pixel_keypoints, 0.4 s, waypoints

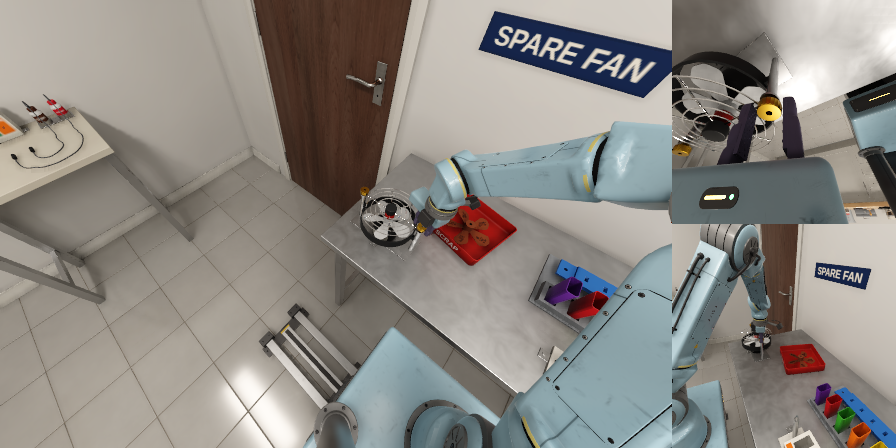R 237 16 626, 0 56 83, 47 73 -49, 32. Camera 660, 0 -56 -83

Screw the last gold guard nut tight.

R609459512582500494602506525
